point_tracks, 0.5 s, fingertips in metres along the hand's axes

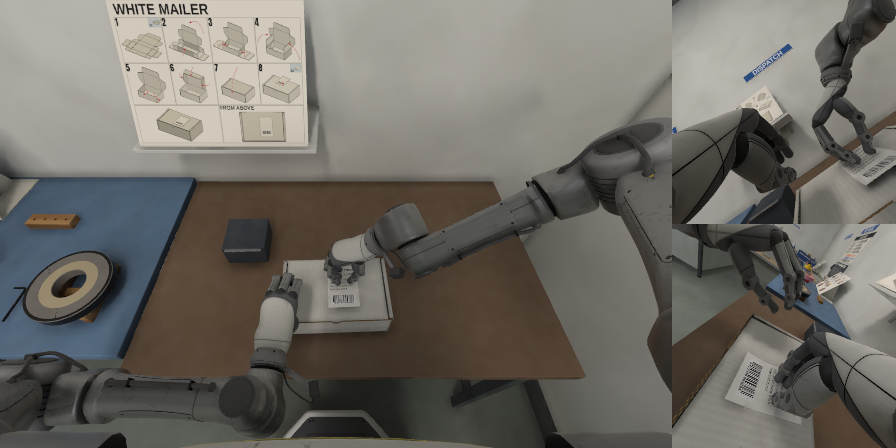R 20 138 737, -3 66 75, -99 -12 7, 13, tips 16 34 134, 25 64 135, 7 64 135, -12 65 131. L -91 147 647, 5 -23 97, -6 97 23, 14, tips 16 -35 135, 24 -65 135, 6 -66 135, -11 -66 131. Base. Head 0 52. Camera 759, 0 -62 -78
0: (345.5, 249.4, 0.647)
1: (349.4, 278.7, 0.736)
2: (336.3, 277.0, 0.738)
3 thumb: (0.016, 0.034, 0.134)
4 index: (0.025, 0.064, 0.135)
5 middle: (0.007, 0.064, 0.135)
6 ring: (-0.012, 0.065, 0.131)
10: (280.9, 319.6, 0.531)
11: (293.3, 296.7, 0.651)
12: (293.7, 282.6, 0.643)
13 thumb: (0.016, -0.035, 0.135)
14 index: (0.024, -0.065, 0.135)
15 middle: (0.006, -0.066, 0.135)
16 ring: (-0.011, -0.066, 0.131)
base: (0.000, 0.000, 0.000)
head: (0.000, 0.899)

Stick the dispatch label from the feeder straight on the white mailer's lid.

0: (346.2, 267.3, 0.628)
1: (351.2, 295.7, 0.716)
2: (335.9, 293.6, 0.718)
3 thumb: (0.016, 0.036, 0.135)
5 middle: (0.007, 0.075, 0.140)
10: (211.7, 284.1, 0.546)
11: (235.5, 280.8, 0.666)
12: (236.2, 265.8, 0.666)
head: (-0.001, 0.899)
